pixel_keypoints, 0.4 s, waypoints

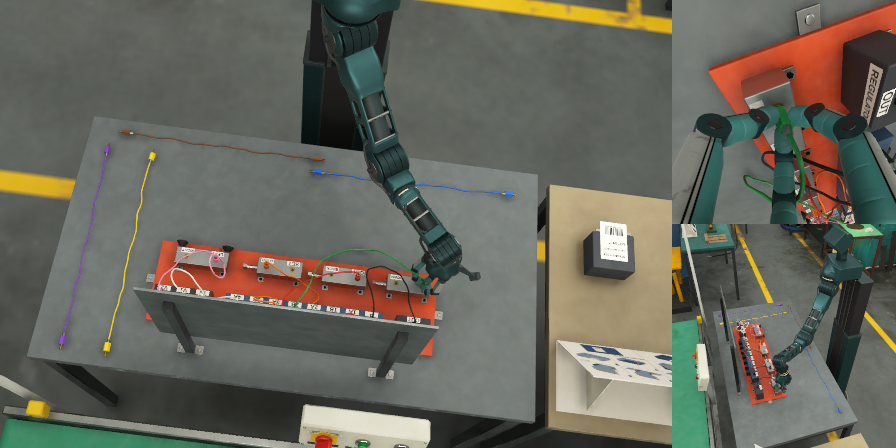R 233 158 1963, -32 55 77, -72 39 -57, 10, tips 0 -14 152, 11 7 152, -11 6 152. Base. Camera 1927, 6 -38 -92

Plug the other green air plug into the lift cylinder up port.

R605554501590585502583592502t500520488i476486482m525485481 B500500500
